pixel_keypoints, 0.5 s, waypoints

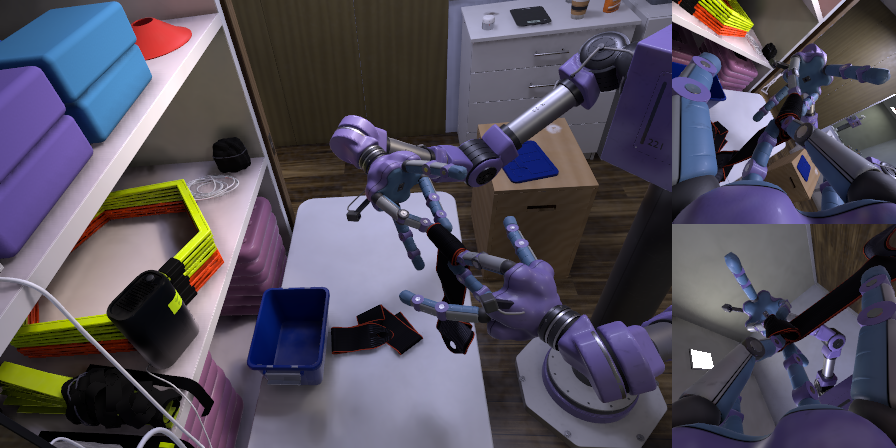R 187 4 817, 56 67 -48, 82 -37 43, 0, tips 0 -11 182, 129 0 171, 0 9 183, -130 0 170. L 212 61 767, -51 -42 75, -27 -74 -61, 0, tips 0 5 182, 115 0 177, 4 -14 183, -123 0 175. Camera 1140, -15 -71 -69

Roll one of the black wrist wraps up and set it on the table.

R559440499596504498603498498t500513493i493500504m500481491r503500502 L678609500621546500622558500t500489494i501500500m496520489r495500496
